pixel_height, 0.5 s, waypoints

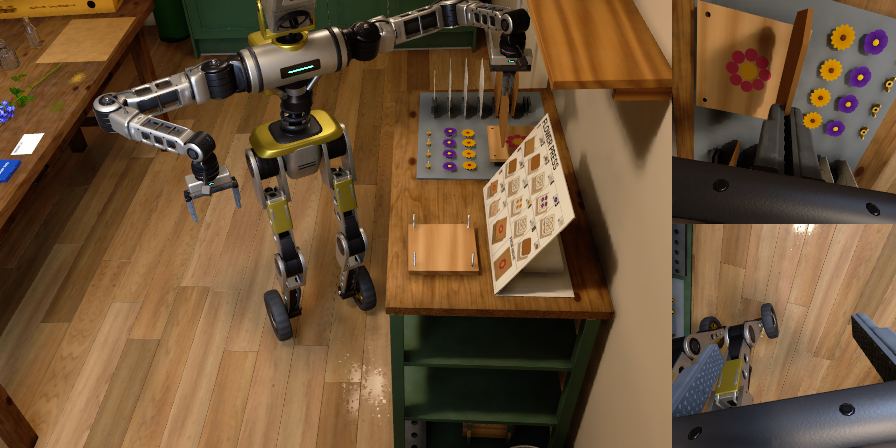R -411 1128 1348, 0 100 0, -93 0 -37, 110. L 417 1009 1664, -1 100 0, -99 -1 11, 3. Base. Camera 1253, -5 67 74, 100 8 0

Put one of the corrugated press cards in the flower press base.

R215209125 L466122239495499457497
